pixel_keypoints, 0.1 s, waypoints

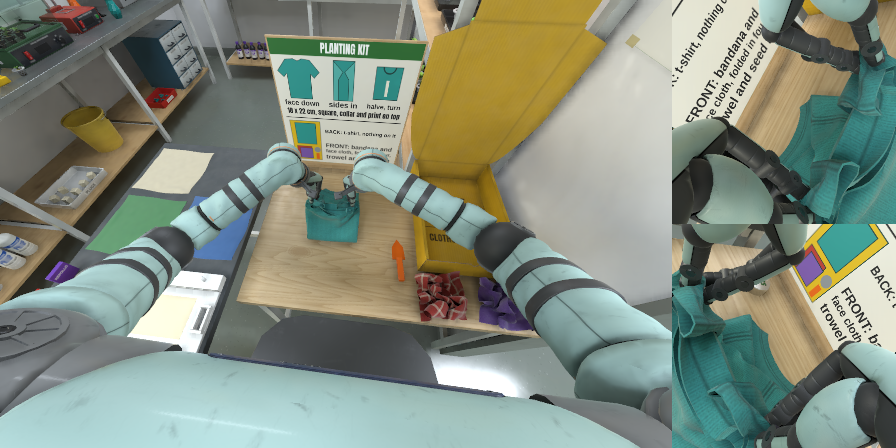R 44 -70 697, 4 65 76, -28 -72 63, 1, tips 11 29 106, 14 41 105, 4 43 106. L -68 -80 703, -6 64 77, -49 65 -58, 0, tips 13 -29 105, 20 -40 105, 3 -42 105. Base. Head 7 55. Camera 1480, 0 -54 -84

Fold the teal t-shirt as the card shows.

R515408539514458537513455529t502518494i502490496m500496497 L478405537477455533481450533t502483494i497509496m501505498 B500500500
